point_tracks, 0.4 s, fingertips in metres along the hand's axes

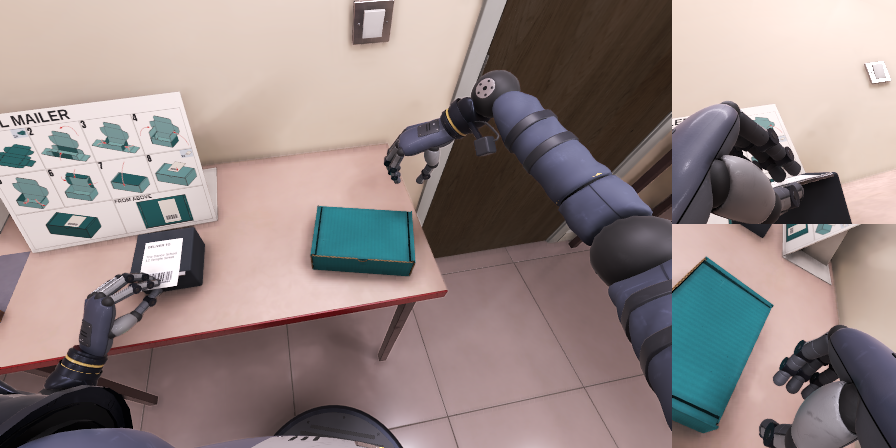R 155 -99 693, 0 58 81, -99 -11 7, 32, tips 15 23 125, 21 70 125, 4 71 125, -13 71 121, -28 73 109. L -351 122 623, 51 -43 75, 9 89 45, 6, tips 15 -35 124, 21 -55 126, 4 -57 125, -12 -56 122, -28 -59 109. Base. Head 9 54. Camera 661, 0 -58 -81
0: (420.1, 130.6, 0.595)
1: (420.3, 177.5, 0.691)
2: (395.6, 175.1, 0.695)
3 thumb: (0.015, 0.023, 0.125)
4 index: (0.021, 0.070, 0.125)
5 middle: (0.004, 0.071, 0.125)
6 ring: (-0.013, 0.071, 0.121)
7 little: (-0.028, 0.073, 0.109)
10: (83.8, 328.9, 0.533)
11: (154.0, 292.0, 0.629)
12: (149.3, 281.1, 0.617)
13 thumb: (0.015, -0.035, 0.124)
14 index: (0.021, -0.055, 0.126)
15 middle: (0.004, -0.057, 0.125)
16 ring: (-0.012, -0.056, 0.122)
17 little: (-0.028, -0.059, 0.109)
base: (0.000, 0.000, 0.000)
head: (0.149, 0.950)

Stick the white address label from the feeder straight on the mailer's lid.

0: (420.1, 130.6, 0.595)
1: (420.2, 177.5, 0.691)
2: (395.7, 175.1, 0.695)
3 thumb: (0.015, 0.024, 0.124)
7 little: (-0.027, 0.073, 0.109)
10: (83.9, 328.9, 0.533)
11: (153.6, 290.8, 0.627)
12: (149.9, 282.4, 0.618)
13 thumb: (0.015, -0.038, 0.125)
14 index: (0.021, -0.048, 0.125)
15 middle: (0.004, -0.053, 0.126)
16 ring: (-0.013, -0.054, 0.122)
17 little: (-0.028, -0.050, 0.109)
